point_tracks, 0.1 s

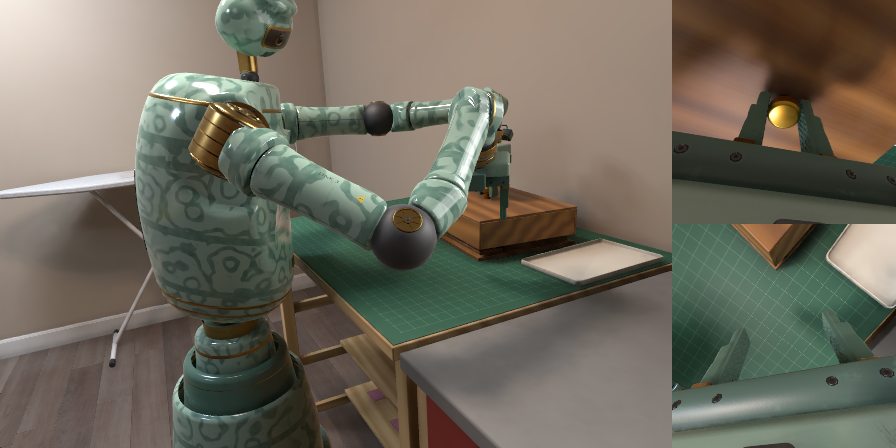R 278 -23 913, 20 80 57, 94 1 -34, 80. L 386 -84 1190, 8 96 26, 43 21 -88, 31. Base. Camera 1164, -8 -96 -26
0: (475.7, 157.4, 0.845)
1: (451.2, 211.2, 0.930)
2: (504.6, 211.1, 0.897)
10: (487.0, 142.4, 1.159)
11: (493.9, 191.3, 1.168)
12: (479.7, 188.4, 1.213)
base: (0.000, 0.000, 0.000)

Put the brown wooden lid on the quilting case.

0: (475.5, 157.3, 0.845)
1: (451.0, 211.2, 0.930)
2: (504.5, 211.0, 0.897)
10: (486.7, 145.6, 1.161)
11: (492.1, 194.0, 1.175)
12: (480.7, 191.6, 1.211)
